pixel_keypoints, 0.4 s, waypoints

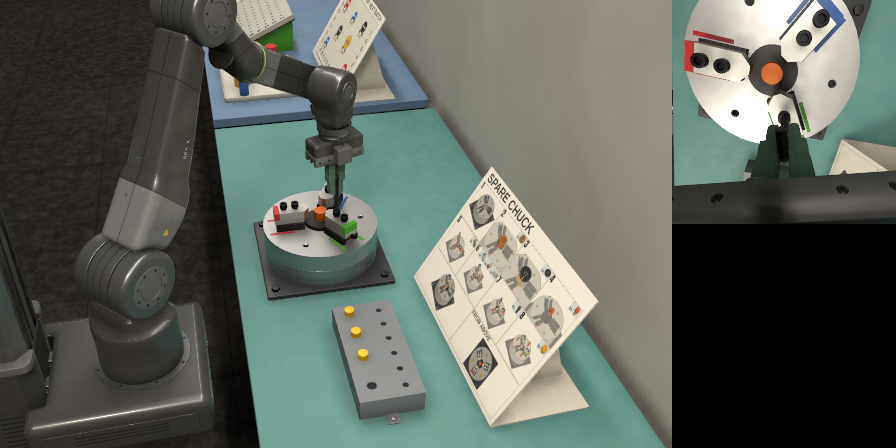R -2 -79 1551, 1 81 58, 87 -29 39, 8. Base. Camera 1051, 0 -81 -59

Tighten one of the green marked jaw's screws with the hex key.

R498367501485445500512439501 B500500500
